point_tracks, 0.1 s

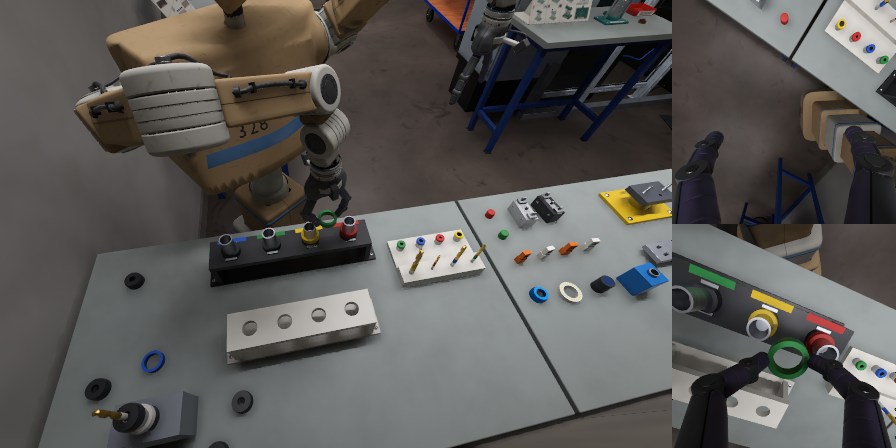R -23 -15 697, -2 59 81, 86 -40 32, 37, tips 0 -23 145, 0 31 146. L 341 -350 768, -2 59 81, -69 58 -44, 126, tips 0 75 146, 0 -74 147. Base. Camera 738, 2 -59 -81
0: (324.7, 180.1, 0.600)
1: (314.2, 221.5, 0.687)
2: (335.6, 211.8, 0.706)
3: (0.000, -0.023, 0.145)
4: (0.000, 0.031, 0.146)
10: (488.3, 35.4, 0.671)
11: (453.2, 97.7, 0.735)
12: (481.3, 76.5, 0.800)
13: (0.000, 0.075, 0.146)
14: (0.000, -0.074, 0.147)
base: (0.000, 0.000, 0.000)

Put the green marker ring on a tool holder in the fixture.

0: (325.1, 180.2, 0.600)
1: (317.3, 220.3, 0.690)
2: (333.2, 213.1, 0.704)
3: (0.000, -0.006, 0.139)
4: (0.000, 0.005, 0.138)
10: (488.6, 35.6, 0.671)
11: (453.5, 97.9, 0.736)
12: (481.6, 76.6, 0.800)
base: (-0.003, 0.000, -0.021)
